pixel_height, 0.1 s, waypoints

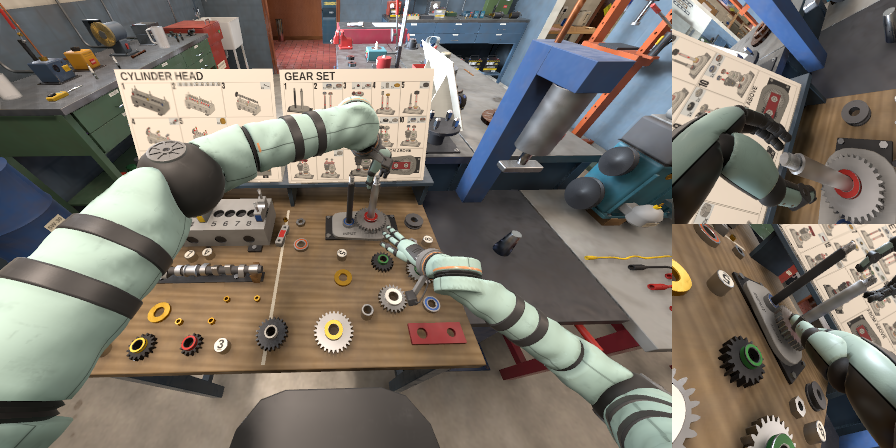R 171 505 323, 4 96 28, -38 -24 89, 24, tips 46 87 63, 22 118 84, 3 130 85. L 106 358 472, 0 100 0, -63 0 -78, 51, tips 13 -7 104, 20 -71 105, 6 -71 105. Base. Head -1 41. Camera 549, 0 75 66, 100 0 0

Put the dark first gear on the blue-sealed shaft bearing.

R400257054500500500499i501502497m500499501 L376179190500502500499t500500500i500500500m500500500 B500500500 E499499
